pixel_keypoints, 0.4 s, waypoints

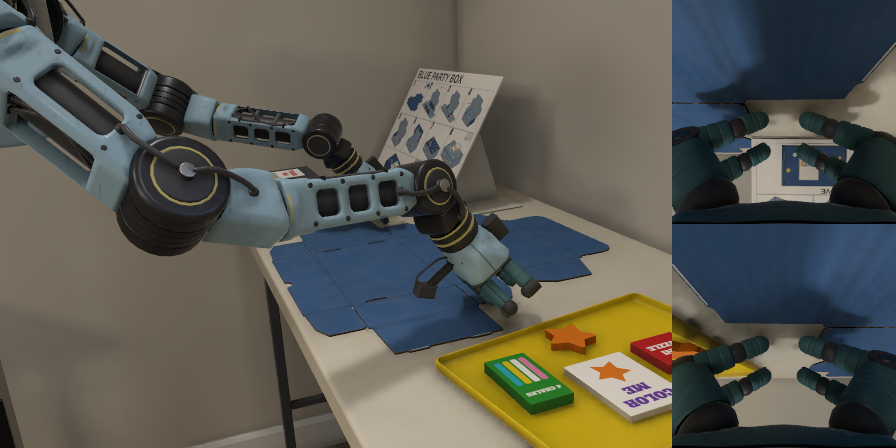R 240 106 856, 63 67 38, -28 -27 92, 25, tips 19 -20 109, 19 21 109, -19 21 109, -19 -21 109. L 114 -16 1280, 63 68 38, -28 -26 92, 26, tips 19 21 109, 19 -21 109, -19 -21 109, -19 21 109. Base. Camera 389, -9 -95 -30

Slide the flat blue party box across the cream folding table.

R588547485649647483631625488t500500500i500500501m500500501r500500500 L491436489525494492533504488t500500500i500500500m500500500r500500500 B500500500
